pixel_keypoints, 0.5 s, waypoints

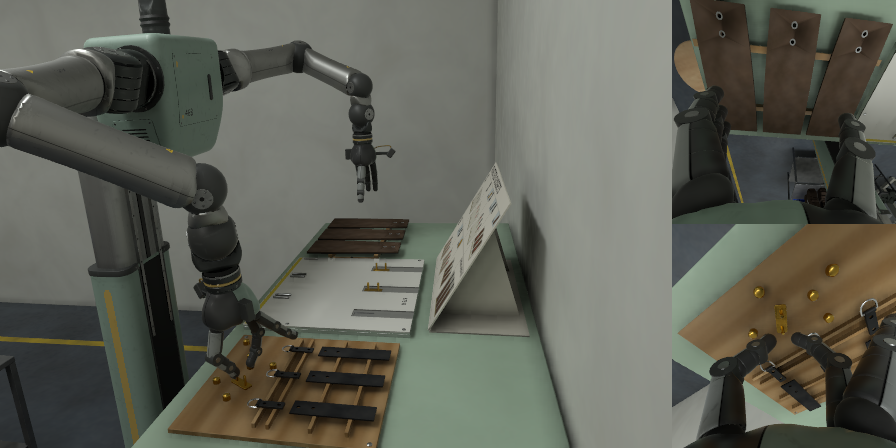R -157 234 890, 13 93 35, 66 -34 67, 16, tips 0 -18 145, 23 103 129, 0 16 147, -23 100 132. L 88 -99 1622, 5 96 27, -21 28 -94, 126, tips 0 76 145, 23 -74 147, 0 -74 147, -23 -74 147. Base. Camera 505, -6 -96 -28

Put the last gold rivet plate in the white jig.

R393630509398732506417713509t500500501i500499500m500500500r500504497 L526392500 B500500500
